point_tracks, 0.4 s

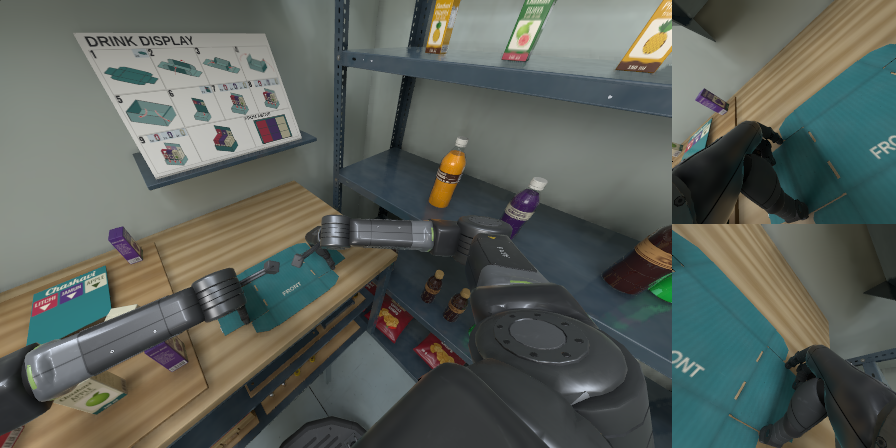R -45 97 703, 16 64 75, -62 -53 58, 64, tips 16 -9 123, 15 97 126, 6 43 75, -10 40 66, -21 39 60. L -254 204 577, -2 75 66, 62 52 -58, 64, tips 15 9 123, 15 -97 126, 6 -43 75, -10 -40 66, -21 -39 60. Base. Head -34 40. Camera 550, 2 -75 -66
0: (311.6, 230.5, 0.613)
1: (328.7, 262.5, 0.679)
2: (313.2, 246.2, 0.728)
3: (0.016, -0.009, 0.123)
4: (0.015, 0.097, 0.126)
5: (0.006, 0.043, 0.075)
6: (-0.010, 0.040, 0.066)
7: (-0.021, 0.039, 0.060)
10: (221.8, 274.3, 0.498)
11: (242.7, 314.7, 0.552)
12: (230.7, 290.9, 0.601)
13: (0.015, 0.009, 0.123)
14: (0.015, -0.097, 0.126)
15: (0.006, -0.043, 0.075)
16: (-0.010, -0.040, 0.066)
17: (-0.021, -0.039, 0.060)
base: (0.000, 0.000, 0.000)
head: (-0.590, 0.692)

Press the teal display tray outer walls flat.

0: (313.1, 228.3, 0.613)
1: (327.7, 260.7, 0.679)
2: (313.8, 246.9, 0.721)
3: (0.015, 0.004, 0.126)
4: (0.015, 0.088, 0.127)
6: (-0.011, 0.040, 0.067)
10: (221.9, 271.7, 0.493)
11: (242.1, 312.6, 0.548)
12: (231.5, 289.6, 0.595)
13: (0.016, 0.008, 0.123)
14: (0.016, -0.092, 0.127)
17: (-0.022, -0.039, 0.060)
